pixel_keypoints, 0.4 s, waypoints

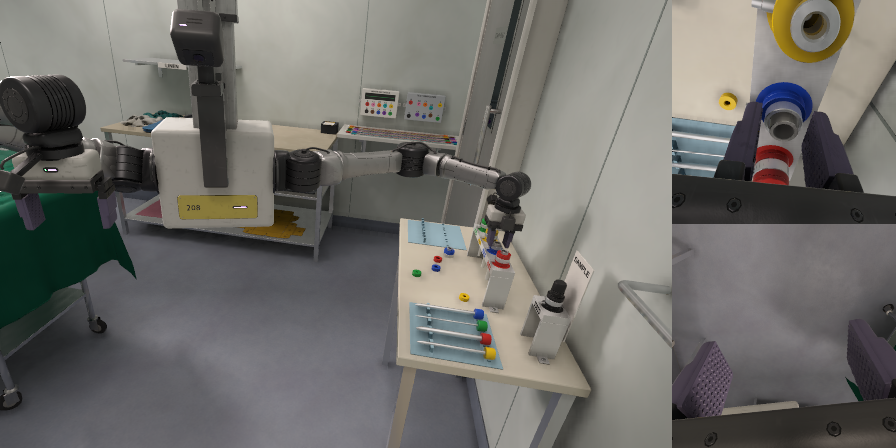R -413 -10 604, -7 90 43, -98 2 -20, 94. L 482 51 1144, -7 90 42, 99 13 -11, 35. Base. Camera 1464, 7 -90 -43

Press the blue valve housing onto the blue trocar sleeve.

R219376500 L670463497671522497647517498
